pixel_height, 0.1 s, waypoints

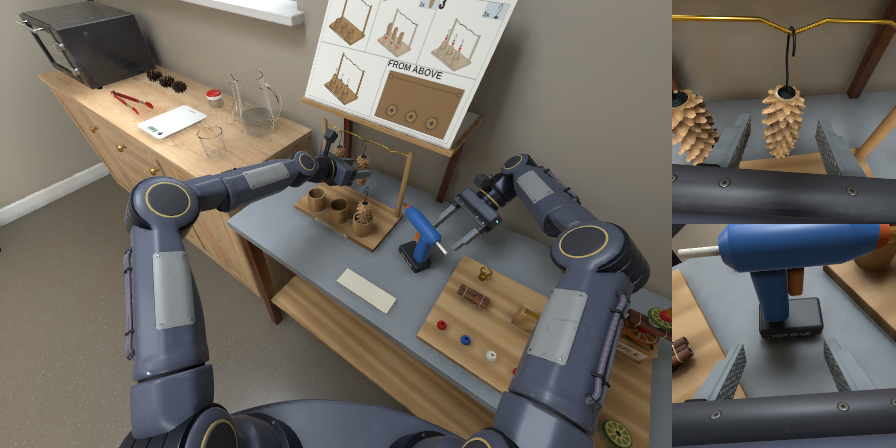R 289 583 494, -68 68 -28, -39 -1 92, 74. L 63 518 692, 69 42 59, 65 0 -76, 62. Base. Camera 650, 0 74 67, 100 0 0

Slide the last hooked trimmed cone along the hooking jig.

R446233068499501500500 L351170134500499500500 B500500500
